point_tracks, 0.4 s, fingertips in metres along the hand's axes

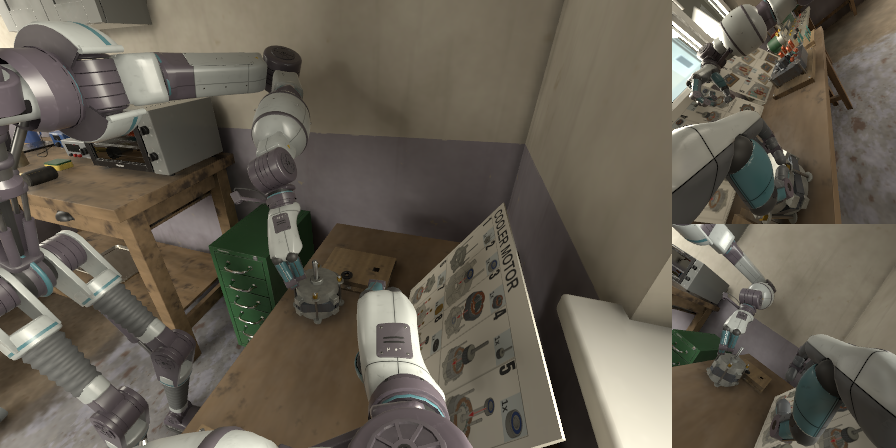R 62 163 438, 11 42 90, 7 -91 41, 19, tips 24 31 133, 25 86 135, 8 54 93. L -90 126 695, 21 82 53, -20 -49 85, 0, tips 25 -46 134, 27 -70 136, 9 -55 80. Base. Camera 535, -4 -86 -51
0: (380.3, 327.4, 0.330)
1: (377.8, 351.6, 0.430)
2: (378.2, 322.6, 0.446)
3 thumb: (0.024, 0.031, 0.133)
4 index: (0.025, 0.086, 0.135)
5 middle: (0.008, 0.054, 0.093)
10: (278.9, 236.3, 0.631)
11: (294.9, 275.7, 0.703)
12: (295.7, 281.4, 0.686)
13 thumb: (0.025, -0.046, 0.134)
14 index: (0.027, -0.070, 0.136)
15 middle: (0.009, -0.055, 0.080)
base: (0.000, 0.000, 0.000)

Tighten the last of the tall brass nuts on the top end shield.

0: (380.4, 327.4, 0.330)
1: (377.8, 351.6, 0.430)
2: (378.2, 322.6, 0.446)
3 thumb: (0.024, 0.030, 0.133)
5 middle: (0.008, 0.055, 0.093)
10: (279.0, 236.2, 0.634)
11: (295.5, 276.0, 0.704)
12: (295.3, 282.0, 0.686)
13 thumb: (0.027, -0.065, 0.123)
14 index: (0.031, -0.053, 0.125)
15 middle: (0.009, -0.056, 0.079)
